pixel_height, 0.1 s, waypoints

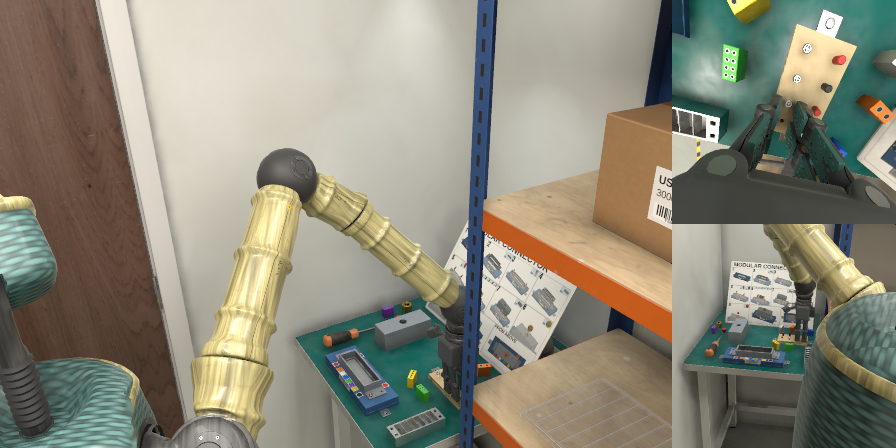R 233 971 1121, 1 100 0, 90 -1 43, 18. Camera 1009, -2 43 90, 100 6 0

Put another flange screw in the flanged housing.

R456386037499499501482
